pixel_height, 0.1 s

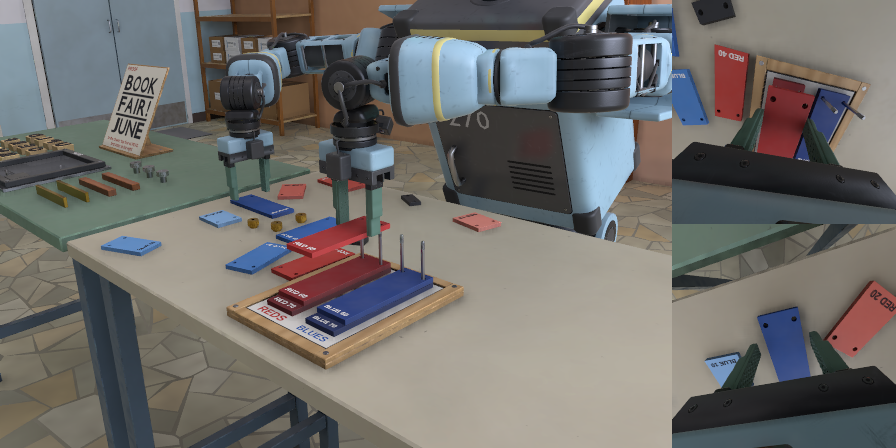R -204 401 1374, 0 100 1, 76 -1 65, 69. L 18 334 944, 0 100 1, 68 1 -73, 55. Base. Camera 434, -2 33 94, 100 5 0

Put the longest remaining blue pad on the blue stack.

R249194022500499500500 L357229088500500500485
